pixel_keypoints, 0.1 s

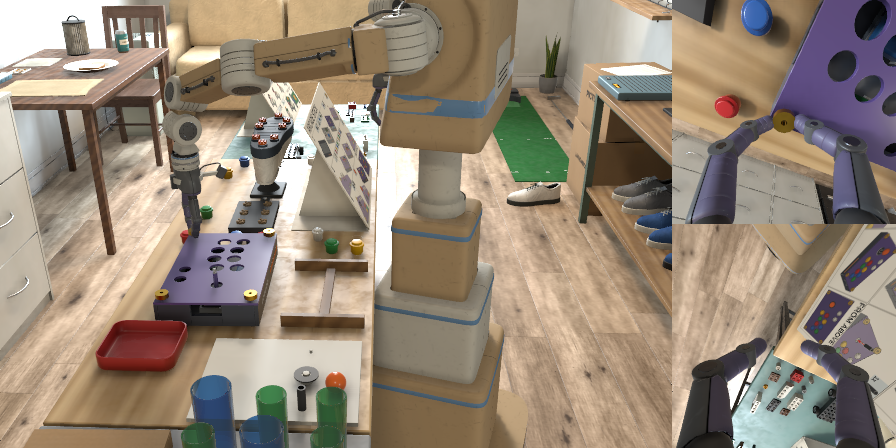R 148 -298 2005, 2 90 43, -92 19 -35, 36, tips 0 -27 146, 0 26 147. L -321 9 1577, 1 90 43, 42 39 -82, 19, tips 0 18 146, 0 -17 147. Base. Camera 749, -2 -90 -43

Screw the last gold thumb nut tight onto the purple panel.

R551281500558341499543345501i500500500 L352431500356509504359502497t500487494i500519493
